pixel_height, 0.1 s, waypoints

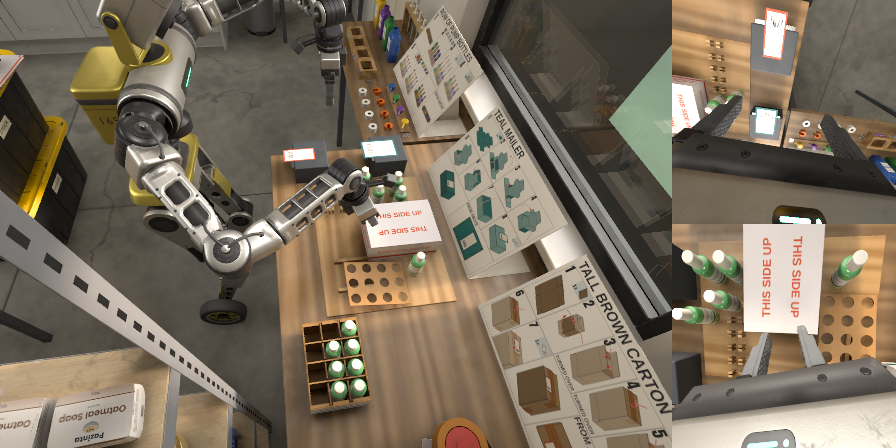R 118 789 548, 37 92 15, 37 0 -93, 38. L 2 654 893, 0 100 0, -8 0 100, 110. Base. Camera 948, 3 84 55, 100 -4 0

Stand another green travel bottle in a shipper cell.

R376191158499497503500 L327086294 B500500500
